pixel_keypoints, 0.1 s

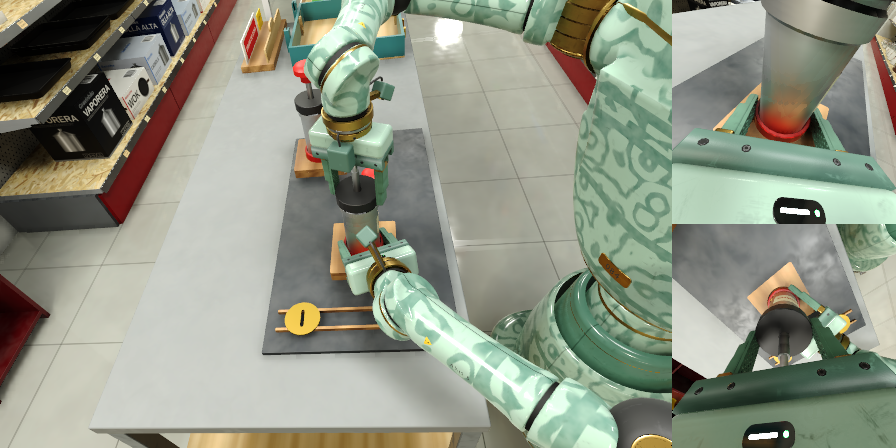R 34 -53 656, 13 67 73, 90 24 -37, 70. L 50 32 749, -23 -40 89, 95 -29 11, 70. Base. Camera 1383, -12 -67 -73

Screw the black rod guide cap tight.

R512356500505431510536468490 L548575503547516502506536504 B500500500
